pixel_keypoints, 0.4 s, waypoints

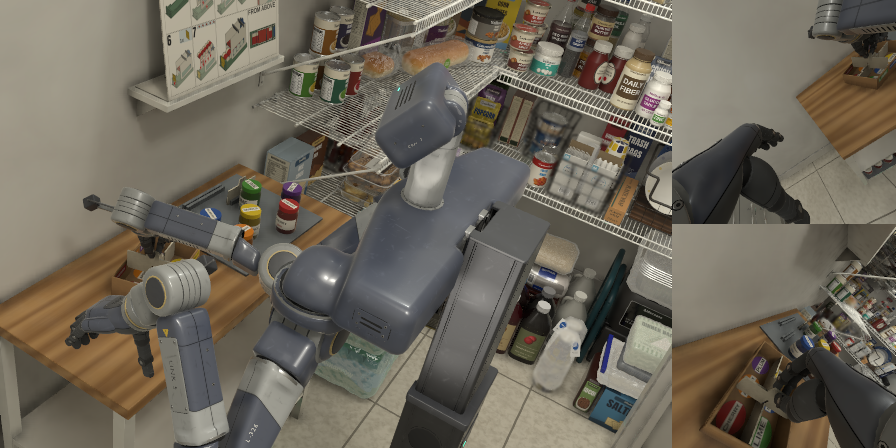R -395 57 1527, -15 75 64, 23 -60 77, 0, tips 15 39 123, 24 53 125, 6 53 125, -10 43 56, -22 41 51. L -335 197 1091, -18 81 56, 85 41 -32, 96, tips 15 12 123, 21 -106 124, 4 -106 125, -13 -107 122, -28 -104 102. Base. Camera 1070, 18 -81 -56

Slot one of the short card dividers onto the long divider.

R317476501316544501320536501t501511496i499494498m500495497r500500500l501500501 L284601500312715500256663500 B500500500
